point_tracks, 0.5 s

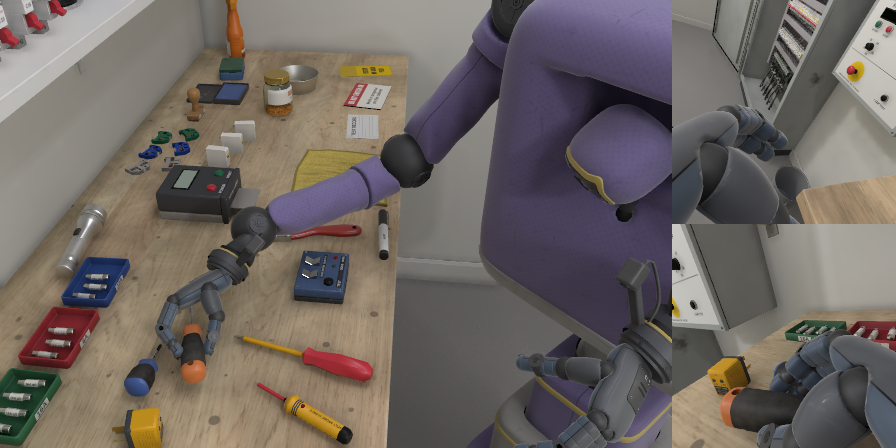R -199 171 847, 12 94 -33, -97 4 -23, 25, tips 16 21 105, 26 61 106, 7 61 106. L 194 184 608, -82 26 50, 18 -72 67, 83, tips 17 11 104, 26 -92 107, 7 -92 107. Camera 1574, 0 -81 -58
0: (189.3, 263.2, 0.887)
1: (209.0, 344.2, 0.852)
2: (176.0, 347.0, 0.842)
3: (0.016, 0.021, 0.105)
4: (0.026, 0.061, 0.106)
5: (0.007, 0.061, 0.106)
10: (659.3, 392.3, 0.547)
11: (526.8, 361.8, 0.642)
12: (530.1, 456.8, 0.574)
13: (0.017, 0.011, 0.104)
14: (0.026, -0.092, 0.107)
15: (0.007, -0.092, 0.107)

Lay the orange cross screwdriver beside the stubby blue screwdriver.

0: (188.5, 277.9, 0.894)
1: (203.4, 359.2, 0.859)
2: (181.2, 361.4, 0.852)
3: (0.020, 0.045, 0.097)
4: (0.026, 0.045, 0.100)
5: (0.007, 0.053, 0.104)
10: (660.0, 392.4, 0.547)
11: (527.3, 361.8, 0.642)
12: (530.7, 456.8, 0.574)
